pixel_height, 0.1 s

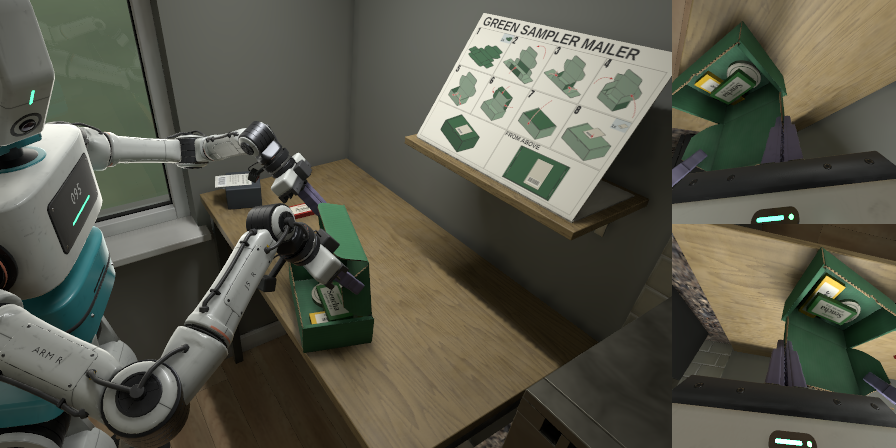R 49 595 667, 56 77 32, -53 3 85, 2. L 1 595 904, 65 75 -9, 18 -5 98, 2. Base. Camera 775, 1 56 83, 100 -2 0

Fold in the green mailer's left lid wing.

R352282179503527499498 L330220180497473501498 B500500500
